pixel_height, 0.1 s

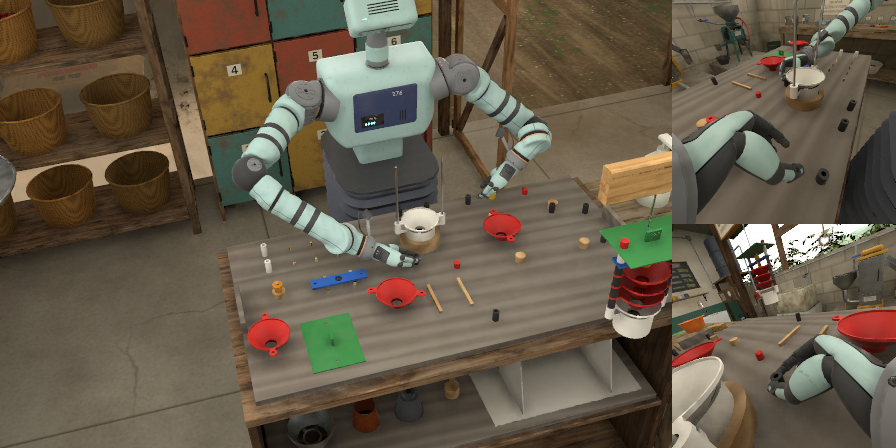R 105 1261 1449, 78 47 42, 48 -1 -88, 4, tips 13 27 104, 13 51 105, 5 37 56. L 310 1215 1658, -51 78 36, 39 -17 91, 17, tips 13 -19 104, 13 -59 105, 5 -36 62. Base. Camera 1306, -5 62 79, 100 8 0

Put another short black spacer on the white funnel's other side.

R406250071500494500496t500504499i500496499m500500499 L479190079489510503501t500500500i500498500m500500501 B500500500
